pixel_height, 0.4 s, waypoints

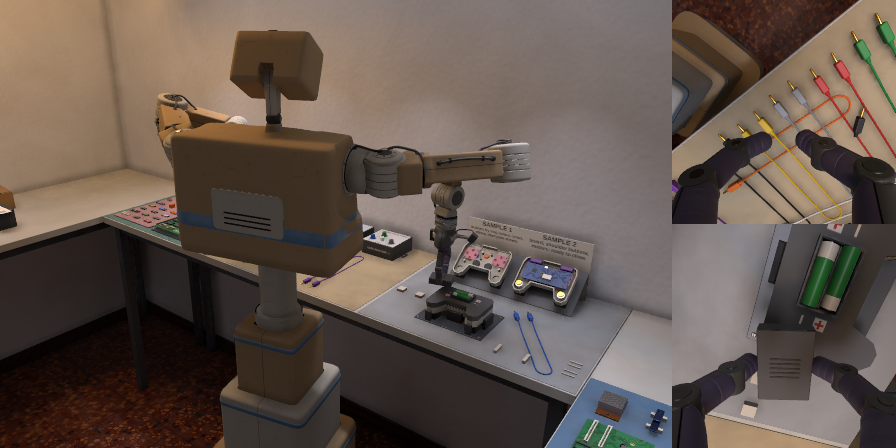R 294 698 1459, 0 100 1, -39 1 -92, 40, tips 0 -28 146, 0 29 146. L -309 652 1773, 0 100 0, -28 0 96, 18, tips 0 18 146, 0 -17 146. Base. Camera 793, 0 35 94, 100 0 0

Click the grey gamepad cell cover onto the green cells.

R464284094499531500485t500505499i500493499 L241221142500500500499t500500500i500501500 B500500500
